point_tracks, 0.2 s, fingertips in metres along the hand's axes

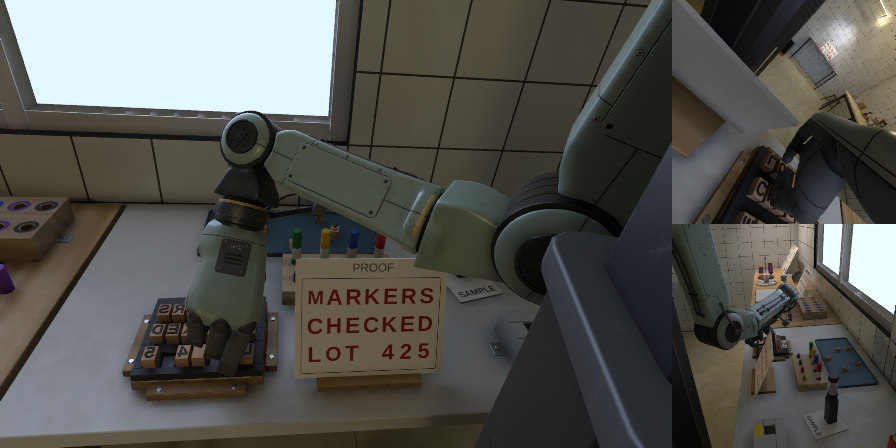R -140 161 522, -30 80 53, 5 56 -83, 7, tips 22 37 129, 24 73 131, 8 54 76, -13 51 68. Base. Camera 470, 8 -84 -54
0: (242.4, 281.3, 0.458)
1: (227.7, 340.1, 0.533)
2: (224.0, 357.3, 0.511)
3 thumb: (0.022, 0.037, 0.129)
4 index: (0.024, 0.073, 0.131)
5 middle: (0.008, 0.054, 0.076)
6 ring: (-0.013, 0.051, 0.068)
base: (0.000, 0.000, 0.000)

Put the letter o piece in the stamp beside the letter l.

0: (242.8, 281.9, 0.459)
1: (228.3, 340.2, 0.534)
2: (224.4, 358.4, 0.510)
3 thumb: (0.022, 0.036, 0.129)
4 index: (0.024, 0.074, 0.131)
5 middle: (0.008, 0.053, 0.077)
